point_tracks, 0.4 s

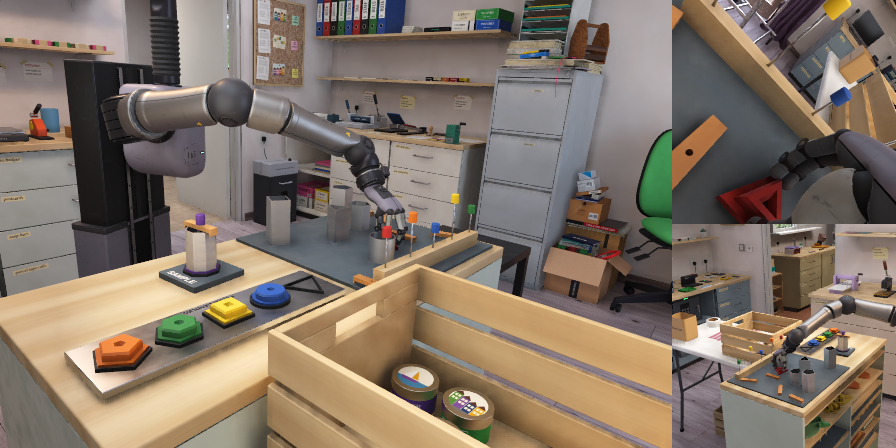R 114 29 1015, -5 96 29, 63 25 -73, 34, tips 13 16 104, 20 63 105, 5 63 105, -8 34 55. Base. Camera 340, 5 -96 -28
0: (391.8, 182.4, 0.980)
1: (378.5, 233.1, 1.034)
2: (396.2, 239.9, 0.995)
3: (0.013, 0.016, 0.104)
4: (0.020, 0.063, 0.105)
5: (0.005, 0.063, 0.105)
6: (-0.008, 0.034, 0.055)
base: (0.000, 0.000, 0.000)

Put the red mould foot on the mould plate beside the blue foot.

0: (391.6, 182.7, 0.980)
1: (379.3, 233.8, 1.032)
2: (395.0, 239.9, 0.997)
3: (0.013, 0.017, 0.104)
4: (0.020, 0.059, 0.105)
5: (0.005, 0.055, 0.105)
6: (-0.008, 0.034, 0.056)
